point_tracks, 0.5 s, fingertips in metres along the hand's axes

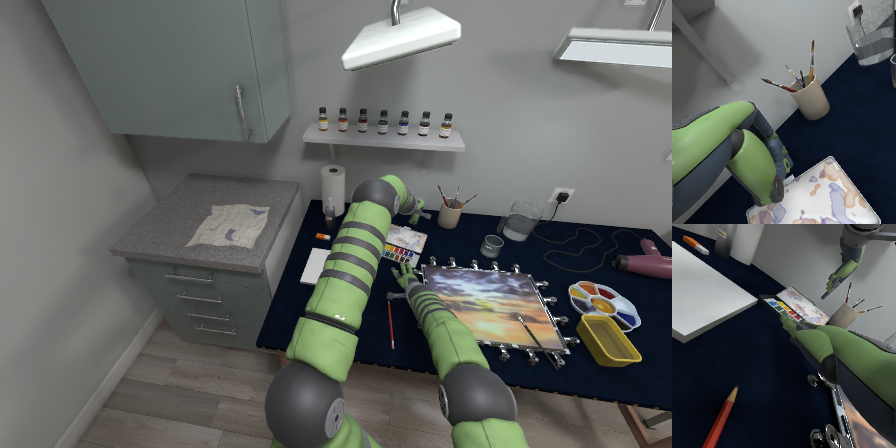R 251 268 1045, 3 63 78, 15 -77 62, 31, tips 63 122 85, 27 162 112, 4 174 119. L 331 -5 1191, 12 62 78, -54 70 -47, 0, tips 22 -48 91, 15 -41 144, 6 -33 81. Camera 852, 0 -77 -64
0: (408.6, 280.4, 0.952)
1: (403.0, 302.3, 1.030)
2: (403.0, 289.4, 1.061)
3 thumb: (0.063, 0.122, 0.085)
4 index: (0.027, 0.162, 0.112)
5 middle: (0.004, 0.174, 0.119)
10: (416.8, 202.7, 1.097)
11: (412.8, 223.5, 1.186)
12: (414.8, 220.2, 1.196)
13 thumb: (0.022, -0.048, 0.091)
14 index: (0.015, -0.041, 0.144)
15 middle: (0.006, -0.033, 0.081)

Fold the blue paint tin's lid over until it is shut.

0: (408.5, 280.9, 0.954)
1: (403.0, 302.8, 1.030)
2: (402.9, 290.6, 1.061)
4 index: (0.027, 0.163, 0.112)
5 middle: (0.004, 0.168, 0.125)
10: (416.7, 214.5, 1.149)
11: (412.8, 232.8, 1.241)
12: (414.0, 229.2, 1.251)
13 thumb: (0.022, -0.048, 0.092)
15 middle: (0.006, -0.034, 0.081)
